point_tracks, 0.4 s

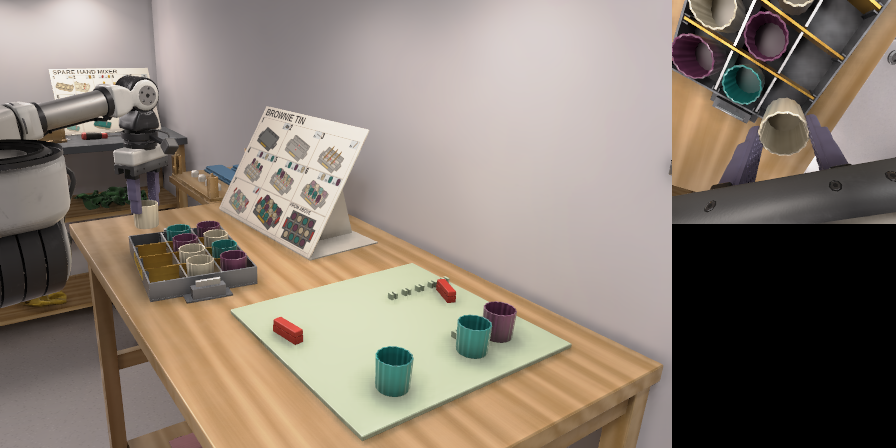R -393 -41 1185, -3 95 32, -32 30 -90, 47. Base. Camera 467, 3 -95 -32
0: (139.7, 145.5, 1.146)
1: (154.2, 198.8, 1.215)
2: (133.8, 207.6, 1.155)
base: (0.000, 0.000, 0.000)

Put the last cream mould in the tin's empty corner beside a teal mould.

0: (140.2, 153.4, 1.150)
1: (153.8, 206.5, 1.217)
2: (135.1, 214.9, 1.161)
